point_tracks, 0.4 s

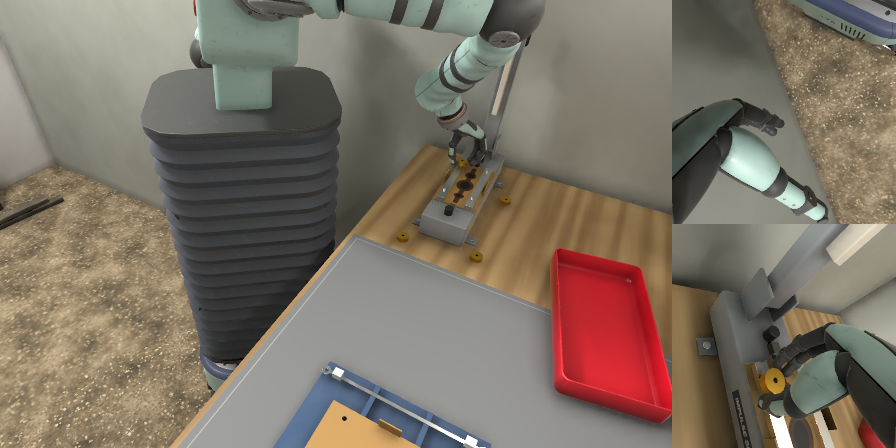R 290 -146 1015, -4 76 64, 99 -6 13, 29, tips 12 18 105, 20 60 105, 5 60 105. L -349 -144 1510, -75 38 55, -66 -49 -57, 81, tips 13 10 103, 18 -89 104, 3 -89 105. Base. Camera 1366, 3 -77 -64
0: (474.6, 110.3, 0.937)
1: (451.7, 159.4, 1.011)
2: (472.0, 158.6, 1.018)
3: (0.012, 0.018, 0.105)
4: (0.020, 0.060, 0.105)
5: (0.005, 0.060, 0.105)
10: (255.2, 164.8, 1.444)
11: (220.3, 172.5, 1.481)
12: (243.9, 188.5, 1.538)
13: (0.013, 0.010, 0.103)
14: (0.018, -0.089, 0.104)
15: (0.003, -0.089, 0.105)
base: (0.000, 0.000, 0.000)

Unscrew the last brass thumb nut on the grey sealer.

0: (473.6, 110.4, 0.939)
1: (450.8, 156.3, 1.024)
2: (471.7, 162.0, 1.008)
3: (0.012, 0.019, 0.105)
4: (0.020, 0.061, 0.106)
10: (255.2, 164.8, 1.444)
11: (220.3, 172.6, 1.481)
12: (243.9, 188.5, 1.538)
